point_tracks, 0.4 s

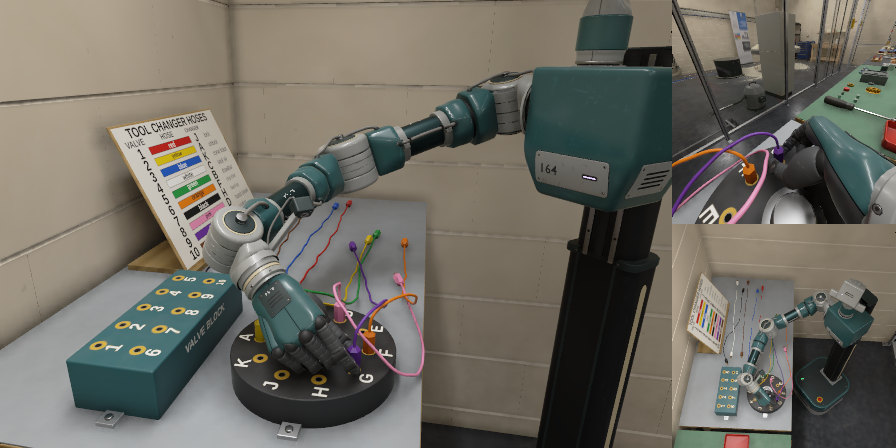R 15 171 587, 64 72 26, 19 17 -97, 3, tips 27 36 123, 15 63 125, 6 45 63, -10 43 56, -22 42 51. Base. Camera 404, 1 -95 -32
0: (283.3, 294.1, 0.556)
1: (345.2, 355.5, 0.598)
2: (349.2, 363.7, 0.576)
3: (0.027, 0.036, 0.123)
4: (0.015, 0.063, 0.125)
5: (0.006, 0.045, 0.063)
6: (-0.010, 0.043, 0.056)
7: (-0.022, 0.042, 0.051)
base: (0.000, 0.000, 0.000)

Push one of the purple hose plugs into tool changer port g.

0: (303.8, 277.2, 0.540)
1: (348.2, 344.4, 0.598)
2: (353.9, 358.6, 0.568)
3: (0.017, 0.027, 0.124)
4: (0.015, 0.066, 0.126)
5: (0.006, 0.043, 0.072)
6: (-0.010, 0.041, 0.063)
7: (-0.022, 0.041, 0.056)
